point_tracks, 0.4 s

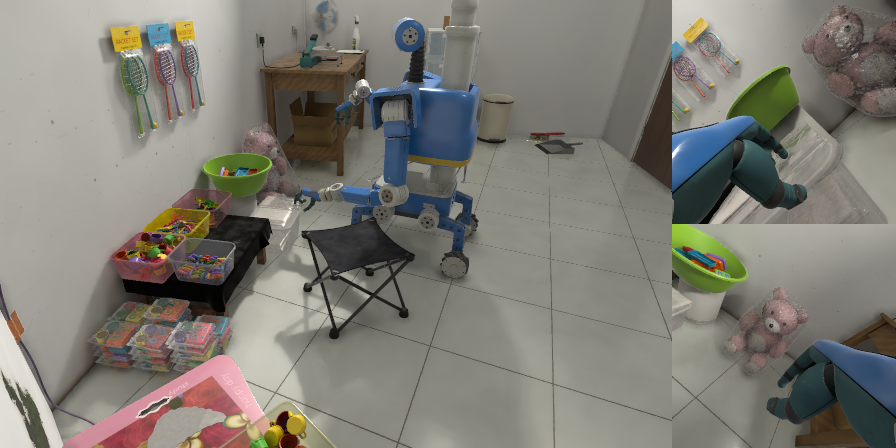R 34 -540 2225, -1 88 48, -93 -19 33, 9, tips 15 30 124, 15 64 125, 6 44 74. L -177 -92 2021, -56 64 52, 79 61 10, 29, tips 15 -15 124, 15 -74 126, 6 -44 74. Base. Camera 867, 0 -88 -48
0: (341.7, 101.3, 2.167)
1: (343.9, 124.1, 2.220)
2: (338.8, 123.5, 2.230)
3: (0.015, 0.030, 0.124)
4: (0.015, 0.064, 0.125)
5: (0.006, 0.044, 0.074)
10: (312.2, 187.7, 1.958)
11: (303.2, 207.4, 2.023)
12: (295.3, 201.3, 2.019)
13: (0.015, -0.015, 0.124)
14: (0.015, -0.074, 0.126)
15: (0.006, -0.044, 0.074)
base: (0.000, 0.000, 0.000)

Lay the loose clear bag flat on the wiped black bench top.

0: (341.6, 101.3, 2.167)
1: (343.9, 124.1, 2.220)
2: (338.8, 123.5, 2.230)
3: (0.015, 0.029, 0.125)
10: (311.1, 186.9, 1.958)
11: (301.4, 206.1, 2.023)
12: (295.1, 201.2, 2.019)
13: (0.015, -0.021, 0.124)
14: (0.016, -0.066, 0.126)
